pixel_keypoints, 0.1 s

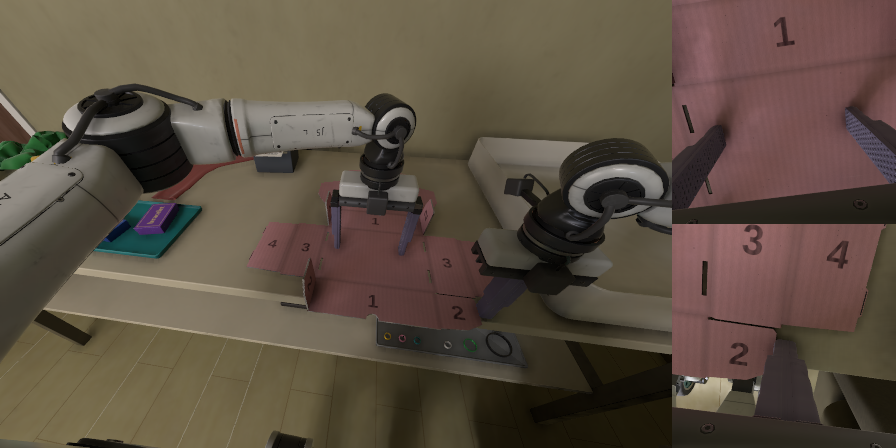R 259 146 398, 0 73 68, 99 10 -10, 0. L 72 45 502, 0 73 68, 99 9 -10, 127. Base. Head 9 43. Camera 390, 0 -73 -68

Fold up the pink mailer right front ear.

R684557499639620499651623499 L539472521566541518497529516 B500500500 E500500
